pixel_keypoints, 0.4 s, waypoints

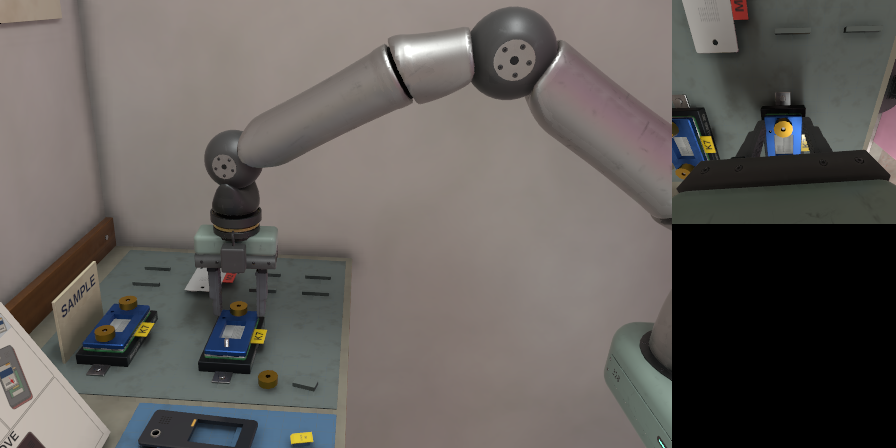R -142 121 818, -4 92 38, 100 3 3, 52. Base. Camera 1337, 4 -92 -38

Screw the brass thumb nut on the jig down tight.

R401510499385637466420606531
